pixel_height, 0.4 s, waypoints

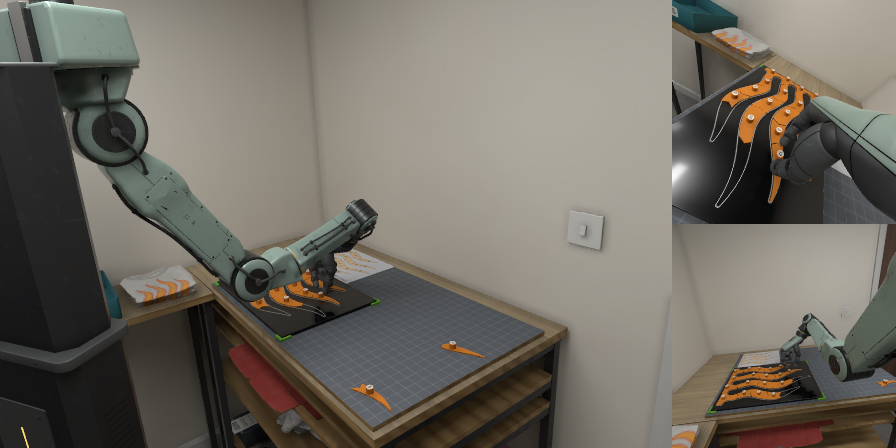R -81 561 1242, -16 98 -8, -56 -2 83, 14, tips 20 32 149, 21 80 150, 8 52 87, -13 49 79. Base. Camera 628, -2 29 96, 100 7 0

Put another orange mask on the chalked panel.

R334304076503544493501t500500500i500500500m500501502r500500501 B500500500
